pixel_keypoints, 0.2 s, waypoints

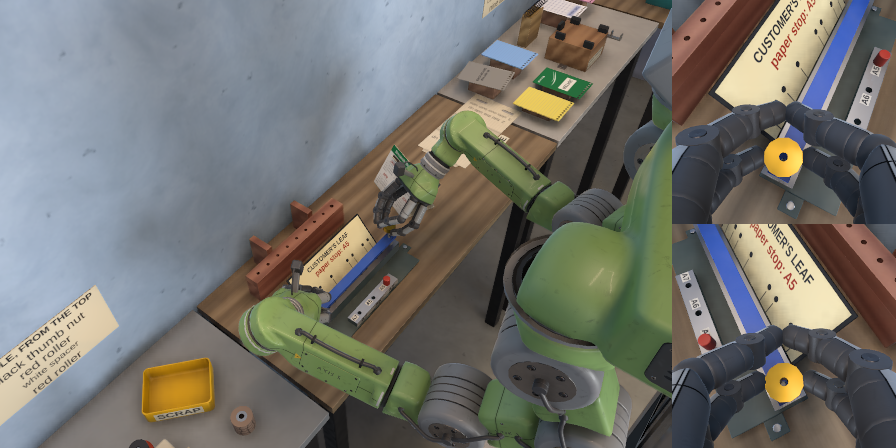R 108 -3 1314, -60 72 34, -43 -65 62, 0, tips 18 -7 146, 18 6 146, -18 20 146, -18 -21 146. L -52 148 1188, 21 -4 98, 97 15 -20, 0, tips 18 7 145, 18 -6 146, -18 -20 147, -18 20 147. Base. Camera 1078, -5 -67 -74

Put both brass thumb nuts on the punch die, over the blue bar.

R584438502t500503499i500497499m500495498r500505498 L456630502t500498499i500504499m500505498r500495498 B500500500
